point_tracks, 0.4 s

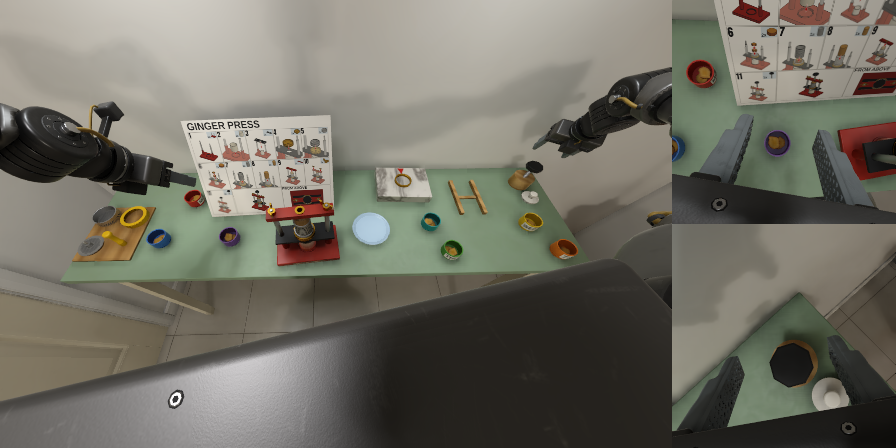R 694 -240 721, 24 8 97, 88 41 -25, 74. L -352 -100 496, 11 0 99, 98 19 -11, 53. Base. Camera 649, 0 -52 -85
0: (581.3, 130.7, 0.605)
1: (534.6, 143.9, 0.733)
2: (567.1, 153.4, 0.709)
10: (117.8, 163.6, 0.377)
11: (191.0, 180.7, 0.492)
12: (161.5, 175.3, 0.501)
base: (0.000, 0.000, 0.000)

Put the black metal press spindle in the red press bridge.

0: (564.3, 148.6, 0.652)
1: (521.6, 158.5, 0.779)
2: (551.7, 166.3, 0.759)
